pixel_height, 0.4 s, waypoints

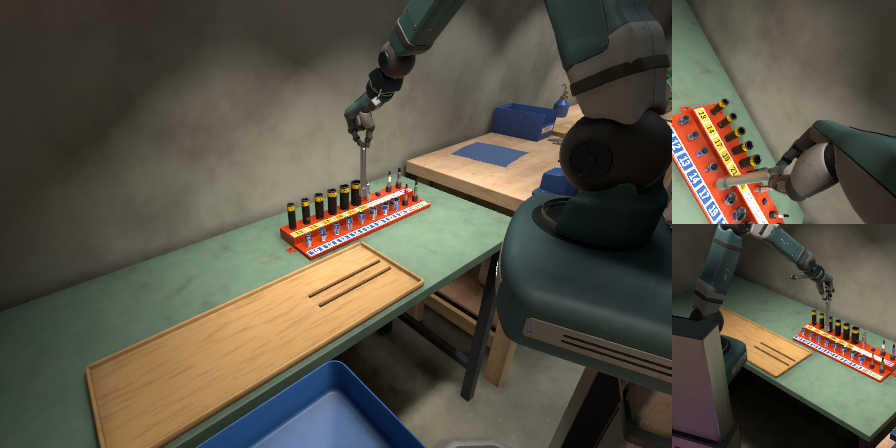R 64 276 921, 16 97 18, -75 0 66, 1, tips 15 36 124, 16 58 125, 6 45 63. Base. Camera 554, -1 49 87, 100 3 0

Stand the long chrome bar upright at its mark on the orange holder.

R375125279505513496499t501511496i502490496m500500501 B500500500
